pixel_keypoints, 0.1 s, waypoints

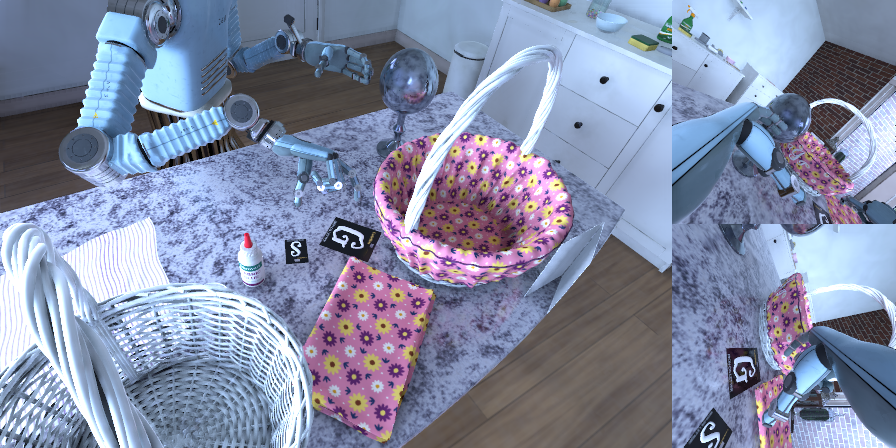R -18 -57 859, 6 97 22, 98 -9 15, 71, tips 16 25 127, 16 155 127, 7 69 82, -9 63 72, -20 61 64. L 18 -410 1072, -1 82 -57, -100 1 3, 108, tips 16 -23 126, 25 -155 127, 7 -155 127, -11 -156 122, -28 -156 103. Camera 702, 6 -68 -73

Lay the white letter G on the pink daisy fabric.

R487376500469463499513457500t499500500i500497500m500500500r500500501l501500500 L506236500
